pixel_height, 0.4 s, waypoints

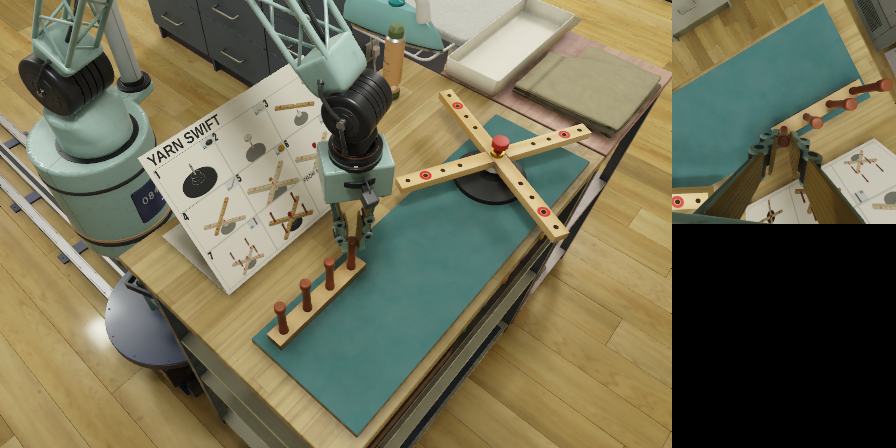R 30 853 628, 0 100 0, -98 0 -18, 19. Base. Camera 995, 0 79 62, 100 0 0

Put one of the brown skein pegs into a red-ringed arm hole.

R353220193500499500491 B500500500
